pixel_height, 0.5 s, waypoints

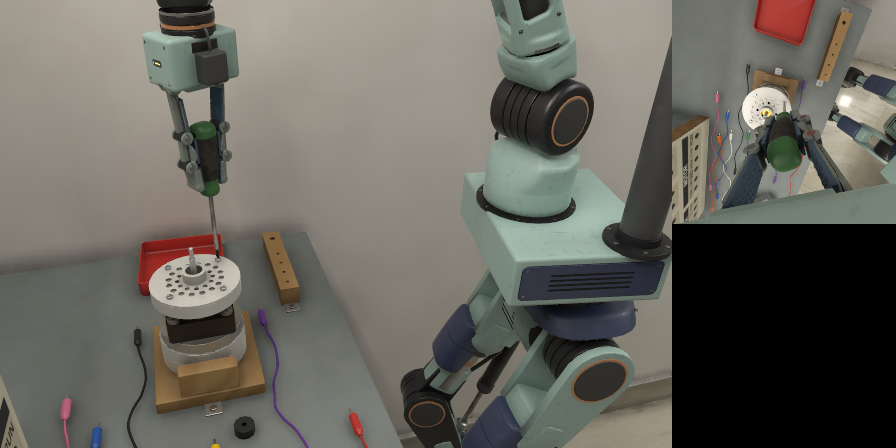R -173 346 730, 0 100 -1, 71 0 71, 26. Base. Camera 642, 0 51 86, 100 0 0

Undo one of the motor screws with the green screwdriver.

R208171293501613500474 B500500500
